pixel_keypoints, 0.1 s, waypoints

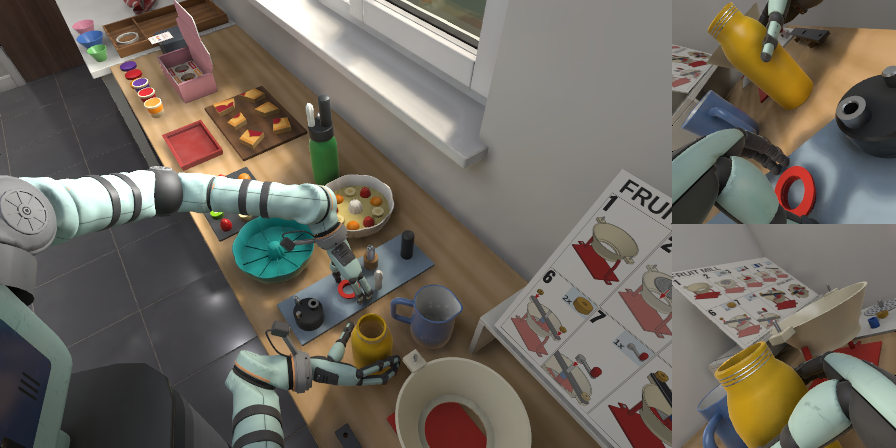R 61 205 739, 67 -42 62, 74 48 -48, 81, tips 13 -10 103, 18 89 104, 3 90 105. L 28 135 902, 9 66 75, -67 -51 54, 56, tips 13 -5 105, 18 -74 105, 4 -74 105. Base. Camera 1594, -7 -65 -76

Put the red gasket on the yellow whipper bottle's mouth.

R488744502513652500557702504t500505501i500495501m500495500 L508543502499577503525612499t500501500i500500500m500501500 B500500499
